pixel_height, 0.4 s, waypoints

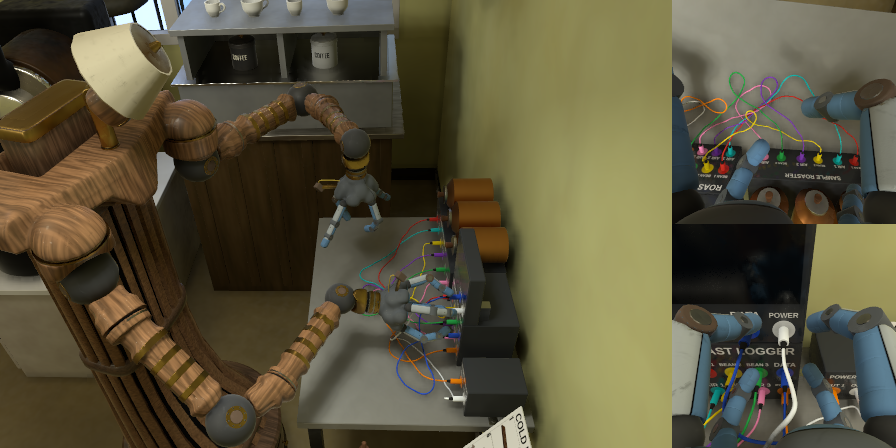R 240 1122 972, 98 17 -4, -15 70 -70, 77, tips 0 -48 179, 48 0 179, 0 48 179, -60 0 178. L 17 1070 1286, 0 100 0, -74 0 68, 59, tips 0 39 170, 144 0 159, 0 -40 171, -144 0 159. Base. Camera 1328, -3 64 77, 100 5 0

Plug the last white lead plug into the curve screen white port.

R422303236500500500499t500500500i500500500m500501500r511500501 L357222258501500500501t500500501i502500498m500500500r498500498 B501500500
